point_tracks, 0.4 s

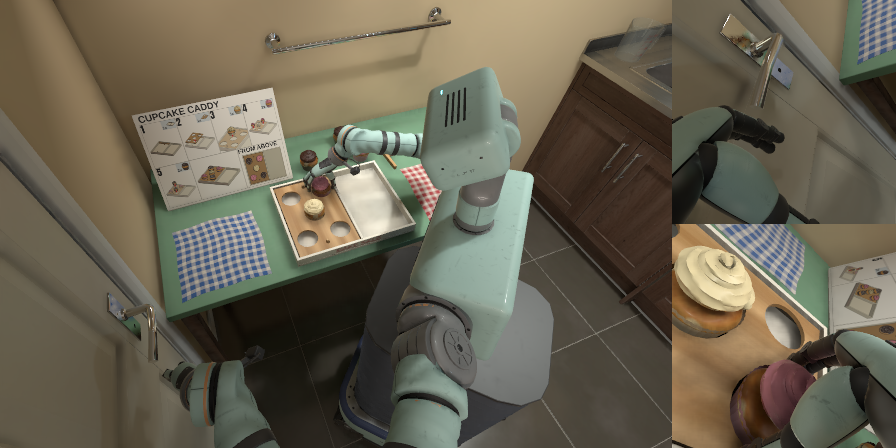R -48 -119 1206, -2 62 78, -99 8 -8, 65, tips 13 1 105, 18 78 106, 3 78 106. L -241 292 660, -1 62 78, 91 33 -24, 81, tips 13 10 103, 18 -89 104, 3 -90 105. Base. Camera 1717, 2 -62 -78
0: (319.6, 158.6, 1.112)
1: (333.1, 185.6, 1.210)
2: (307.2, 187.4, 1.203)
3: (0.013, 0.001, 0.105)
4: (0.018, 0.078, 0.106)
5: (0.003, 0.078, 0.106)
10: (178.8, 365.2, 0.566)
11: (223.9, 399.1, 0.648)
12: (177.5, 374.5, 0.672)
13: (0.013, 0.010, 0.103)
14: (0.018, -0.089, 0.104)
15: (0.003, -0.090, 0.105)
base: (0.000, 0.000, 0.000)

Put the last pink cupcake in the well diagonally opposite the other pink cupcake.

0: (319.6, 150.8, 1.089)
1: (335.0, 178.8, 1.187)
2: (305.4, 180.9, 1.179)
3: (0.013, -0.006, 0.104)
4: (0.018, 0.084, 0.105)
5: (0.003, 0.084, 0.105)
10: (178.8, 365.3, 0.566)
11: (223.8, 399.2, 0.648)
12: (177.4, 374.6, 0.672)
